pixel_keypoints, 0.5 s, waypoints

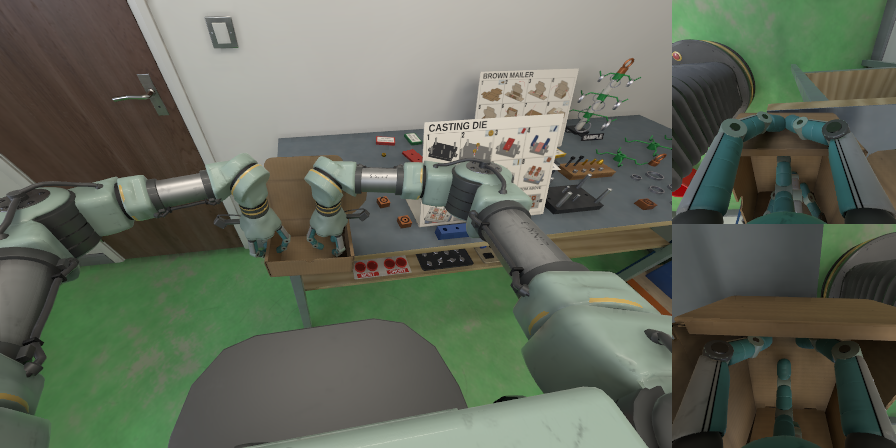R -18 59 679, 0 65 76, -41 69 -59, 32, tips 0 -24 147, 21 12 146, -21 12 146. L -179 68 641, -1 67 75, -57 -62 55, 11, tips 0 9 144, 7 -2 141, -21 -12 146. Base. Head -8 48. Camera 561, 0 -67 -74

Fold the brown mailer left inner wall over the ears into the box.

R493493520498522522489547513t500497500i509512505m499499500 L424494513433535506435543515t500482489i485507490m525516485 B500500500
